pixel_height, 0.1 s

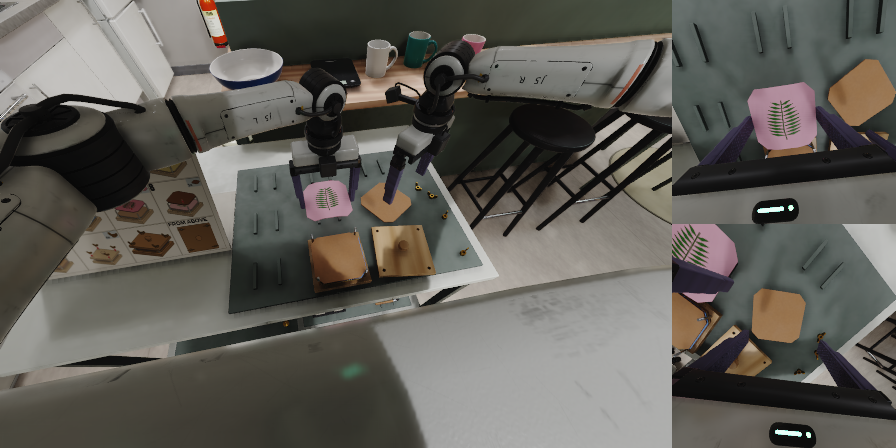R 177 424 393, 0 100 0, 72 0 70, 128. L -23 448 363, 0 100 0, 98 0 19, 115. Base. Head -10 57. Camera 526, 0 84 54, 100 0 0

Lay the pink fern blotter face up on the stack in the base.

R405182103 L329206097500500500499 B500500500 E500500
